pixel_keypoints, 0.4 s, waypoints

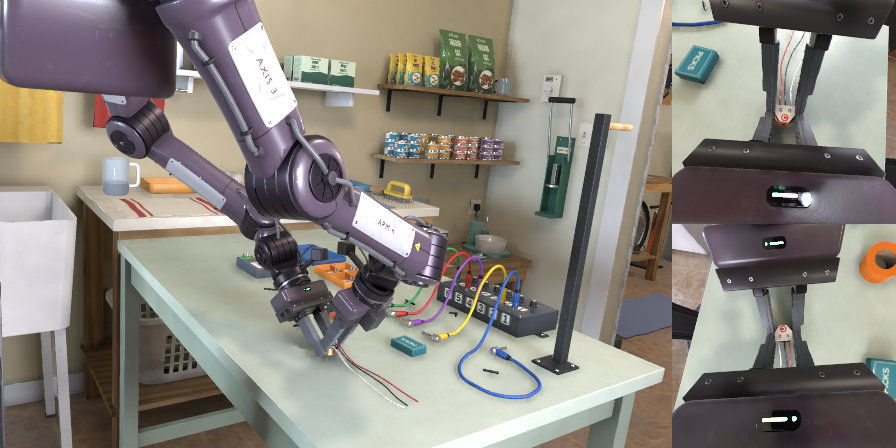R -3 205 1025, -46 73 50, 66 -10 75, 25. L -17 222 1039, 48 82 -32, -66 9 -75, 28. Base. Camera 448, 8 -98 -20

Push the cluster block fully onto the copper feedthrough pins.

R530601499494669509501665491 L460597500486684510493680491 B500500500
